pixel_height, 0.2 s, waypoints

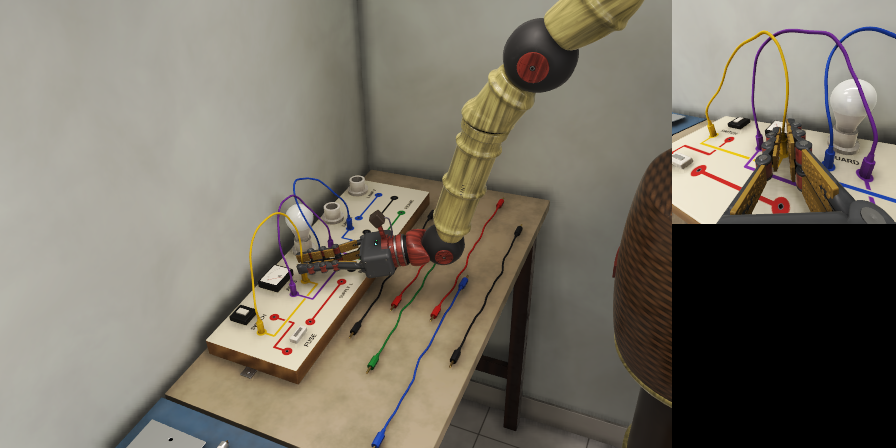R -132 802 1072, -98 18 10, 10 -1 99, 9. Base. Camera 878, -5 55 83, 100 9 0

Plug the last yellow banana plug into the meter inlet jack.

R311274052499500497498 B500500500
